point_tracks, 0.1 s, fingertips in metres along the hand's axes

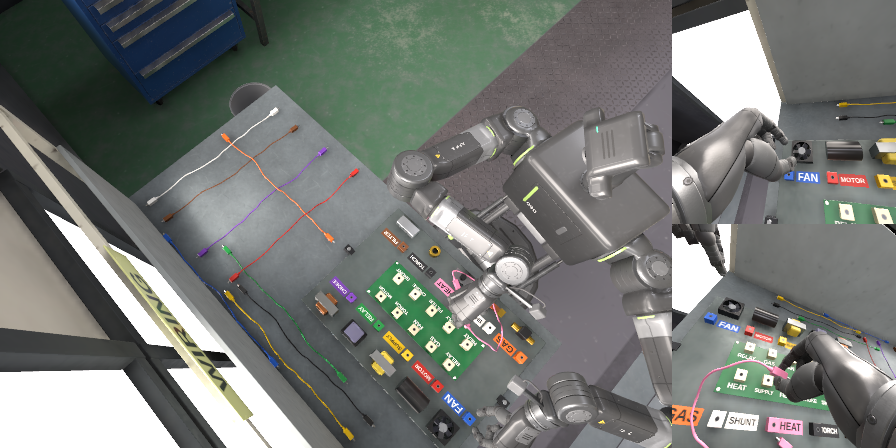R 323 243 1004, 11 49 87, -86 48 -16, 1, tips 15 36 124, 16 58 125, 7 45 63, -10 42 56, -22 42 51. L 318 440 886, -33 17 93, 39 -87 30, 11, tips 15 -28 124, 15 -65 125, 6 -44 74, -10 -40 66, -22 -39 60. Base. Camera 1169, -1 -33 -94
0: (472.7, 304.8, 0.900)
1: (466.9, 317.4, 1.006)
2: (460.1, 321.7, 1.003)
3 thumb: (0.015, 0.036, 0.124)
4 index: (0.016, 0.058, 0.125)
5 middle: (0.007, 0.045, 0.063)
6 ring: (-0.010, 0.042, 0.056)
7 little: (-0.022, 0.042, 0.051)
10: (519.8, 439.1, 0.775)
11: (480.5, 414.3, 0.890)
12: (476.6, 428.6, 0.881)
13 thumb: (0.015, -0.028, 0.124)
14 index: (0.015, -0.065, 0.125)
15 middle: (0.006, -0.044, 0.074)
16 ring: (-0.010, -0.040, 0.066)
17 little: (-0.022, -0.039, 0.060)
base: (0.000, 0.000, 0.000)

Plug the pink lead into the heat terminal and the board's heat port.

0: (469.0, 282.5, 0.877)
1: (471.0, 301.2, 0.975)
2: (465.4, 306.9, 0.970)
3 thumb: (0.017, 0.050, 0.118)
4 index: (0.019, 0.043, 0.119)
6 ring: (-0.011, 0.042, 0.056)
10: (519.5, 439.2, 0.775)
11: (480.4, 414.2, 0.891)
12: (476.4, 428.7, 0.882)
13 thumb: (0.015, -0.028, 0.125)
14 index: (0.015, -0.066, 0.125)
15 middle: (0.006, -0.044, 0.075)
16 ring: (-0.010, -0.040, 0.067)
17 little: (-0.021, -0.039, 0.059)
